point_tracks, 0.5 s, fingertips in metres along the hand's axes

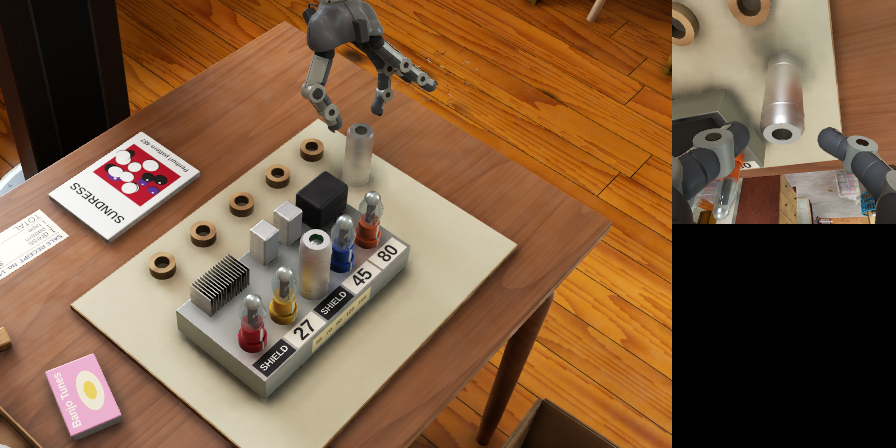R 31 -180 1467, 16 88 45, 85 -35 38, 56, tips 0 -40 176, 30 124 157, 0 39 178, -30 123 159. Camera 1131, 7 -65 -75
0: (342.6, 34.4, 1.413)
1: (334.0, 115.9, 1.452)
2: (374.8, 101.1, 1.481)
3 thumb: (0.000, -0.040, 0.176)
4 index: (0.030, 0.124, 0.157)
5 middle: (0.000, 0.039, 0.178)
6 ring: (-0.030, 0.123, 0.159)

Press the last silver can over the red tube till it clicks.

0: (346.2, 57.7, 1.428)
1: (342.0, 136.1, 1.471)
2: (373.7, 124.3, 1.494)
3 thumb: (0.000, -0.028, 0.176)
5 middle: (0.000, 0.028, 0.178)
6 ring: (-0.030, 0.125, 0.156)
